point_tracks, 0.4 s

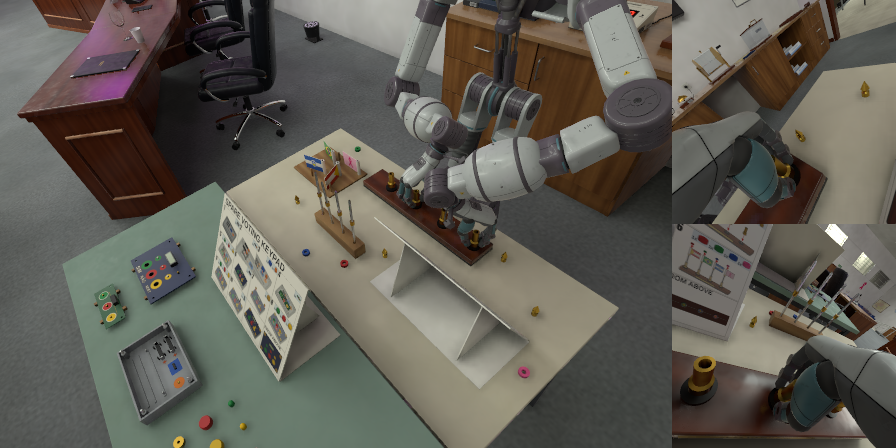R 277 -84 1337, 14 67 73, -95 29 -9, 19, tips 21 37 153, 33 76 154, 9 76 154. L 424 49 1187, 14 67 73, -99 16 4, 19, tips 22 -36 153, 34 -76 154, 9 -75 154. Base. Camera 1017, -14 -67 -73
0: (416.0, 171.8, 1.249)
1: (420.7, 196.9, 1.339)
2: (410.1, 200.1, 1.335)
3: (0.021, 0.037, 0.153)
4: (0.033, 0.076, 0.154)
5: (0.009, 0.076, 0.154)
10: (479.0, 212.1, 1.099)
11: (467.4, 240.2, 1.188)
12: (480.1, 238.1, 1.186)
13: (0.022, -0.036, 0.153)
14: (0.034, -0.076, 0.154)
15: (0.009, -0.075, 0.154)
base: (0.000, 0.000, 0.000)

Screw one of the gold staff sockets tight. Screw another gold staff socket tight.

0: (415.8, 171.7, 1.248)
1: (420.3, 195.7, 1.341)
2: (410.2, 201.0, 1.331)
3: (0.020, 0.036, 0.152)
4: (0.033, 0.078, 0.154)
5: (0.009, 0.077, 0.155)
10: (479.1, 211.8, 1.100)
11: (467.7, 241.1, 1.185)
12: (479.9, 236.8, 1.190)
13: (0.022, -0.035, 0.152)
14: (0.034, -0.078, 0.155)
15: (0.009, -0.077, 0.154)
